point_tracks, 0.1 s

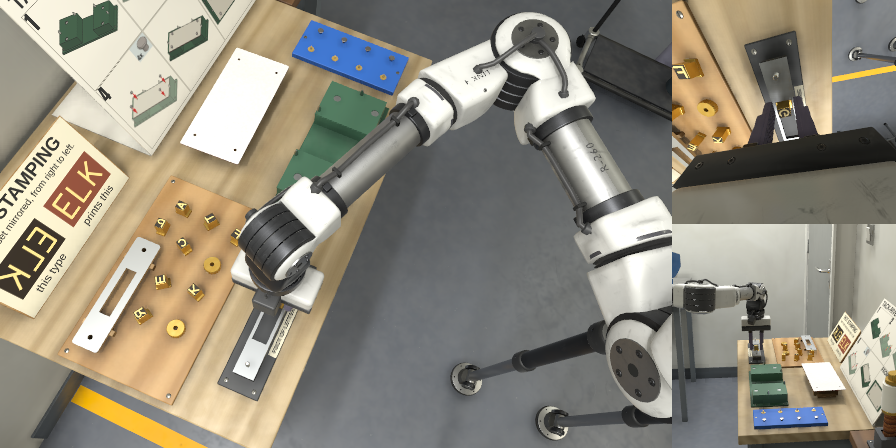R -86 109 744, -10 40 91, 92 38 -6, 27. Base. Camera 771, 10 -40 -91
0: (276.8, 271.4, 0.634)
1: (262.3, 290.9, 0.745)
2: (291.6, 303.2, 0.742)
base: (0.000, 0.000, 0.000)

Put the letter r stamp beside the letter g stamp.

0: (278.1, 267.9, 0.621)
1: (262.0, 288.2, 0.731)
2: (292.1, 300.4, 0.729)
